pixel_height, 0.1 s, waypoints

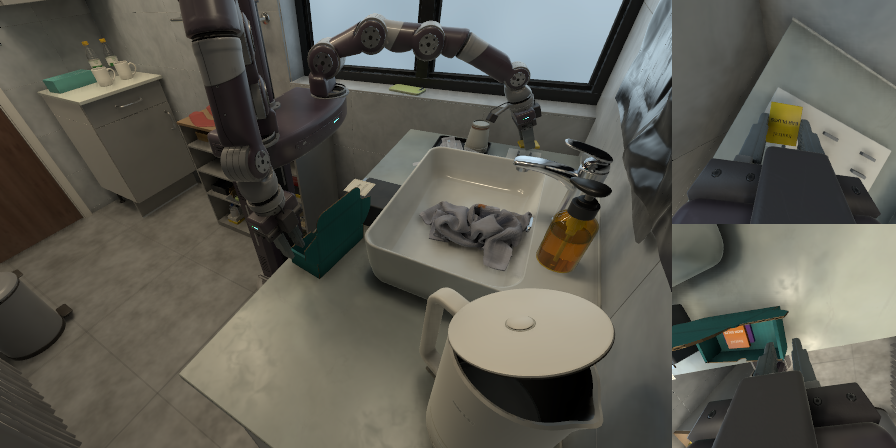R -129 471 491, 19 98 7, -61 17 -77, 24. L 589 504 959, 40 92 -7, -19 0 -98, 43. Base. Camera 559, -5 64 76, 100 7 0

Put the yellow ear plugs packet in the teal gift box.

R291246089500500500500 L526130094500500500498 B500501500
